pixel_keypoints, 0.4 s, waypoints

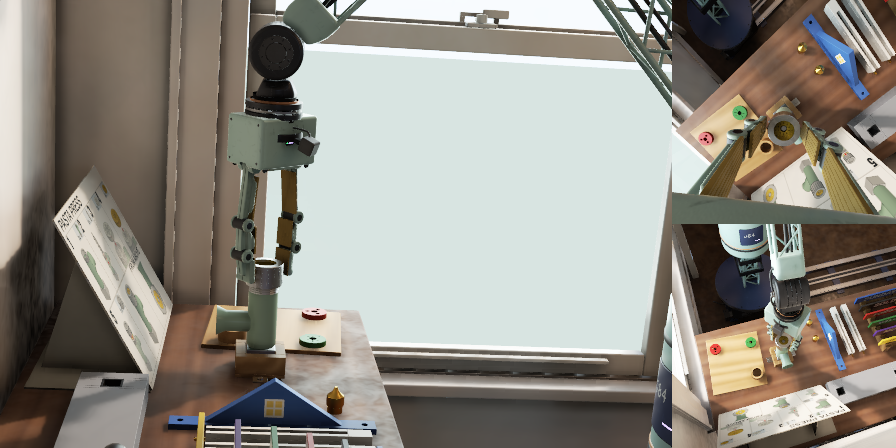R -113 62 1793, -7 97 24, -70 12 -71, 69. Camera 674, 7 -97 -24

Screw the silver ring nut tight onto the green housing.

R433447500434544508424567492
